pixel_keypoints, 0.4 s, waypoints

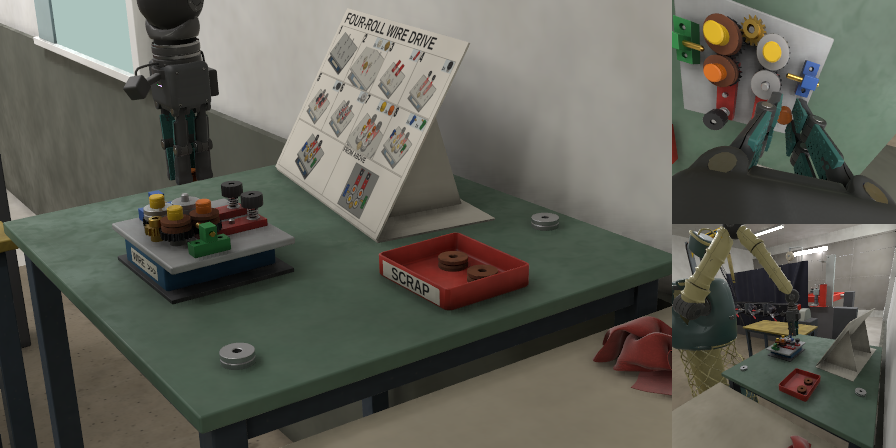R -202 -79 1433, 6 94 34, -52 -27 81, 17. Base. Camera 1379, -5 -94 -34

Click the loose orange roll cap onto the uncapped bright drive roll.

R337279471351415472342408470 B500500500
